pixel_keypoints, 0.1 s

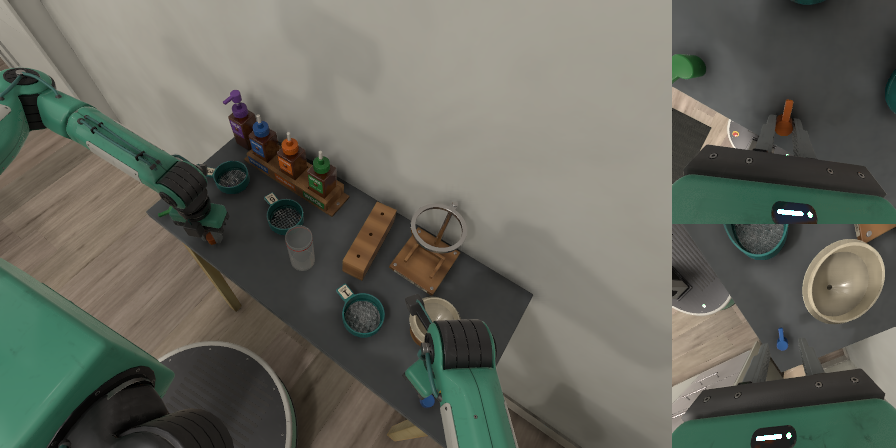R 164 269 695, 0 50 86, 81 -51 30, 42. L -299 30 933, 0 51 86, 98 17 -10, 24. Base. Camera 1617, 0 -51 -86

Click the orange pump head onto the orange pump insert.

R611733522582764519608734517 L361477501382518501370516500 B500500500
